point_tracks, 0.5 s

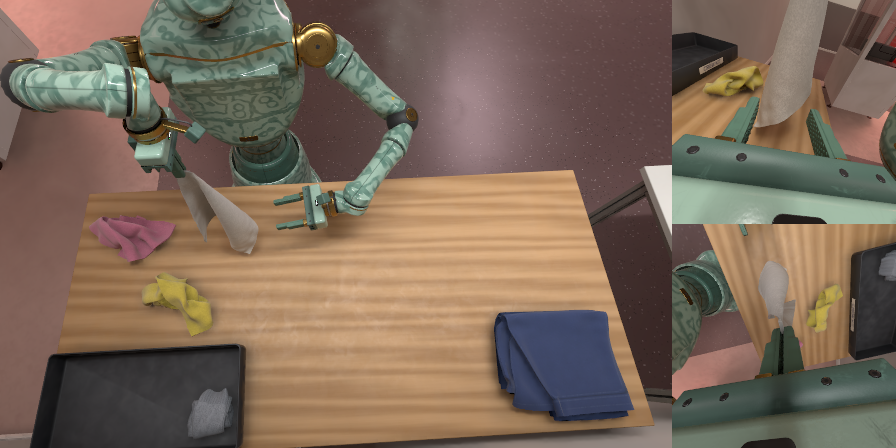R -318 -109 762, 1 44 90, 6 90 -44, 2. L -150 -26 1012, -98 20 8, -16 -92 35, 60. Base. Camera 1108, 0 -36 -93
0: (151.1, 129.9, 0.654)
1: (178.5, 164.4, 0.767)
2: (177.1, 173.7, 0.758)
10: (322.5, 204.3, 1.002)
11: (277.4, 199.8, 1.026)
12: (280.5, 227.2, 0.998)
base: (0.000, 0.000, 0.000)

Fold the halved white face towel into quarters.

0: (151.0, 130.0, 0.654)
1: (178.4, 164.6, 0.767)
2: (177.1, 173.3, 0.758)
